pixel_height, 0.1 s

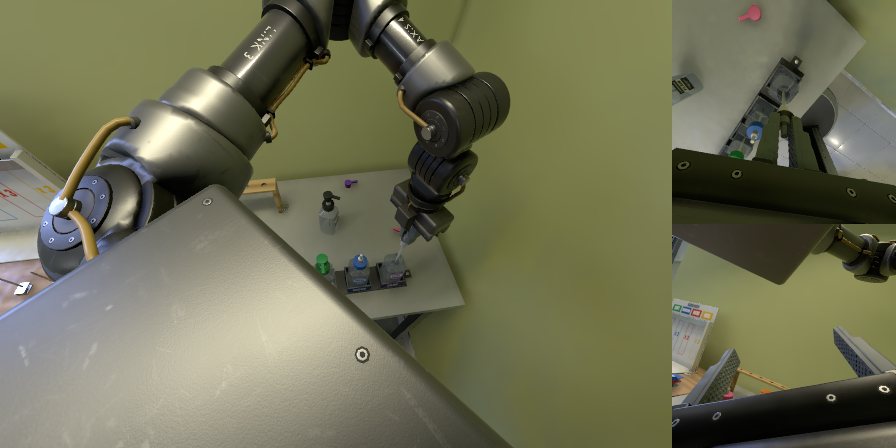R -55 445 123, -53 -50 68, 83 -47 29, 110. L 155 469 282, 0 100 0, 51 0 -86, 12. Base. Head 43 56. Camera 708, 0 83 55, 100 0 0

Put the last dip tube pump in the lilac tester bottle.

R303306263 L402243199500500500498 B500500500 E500500
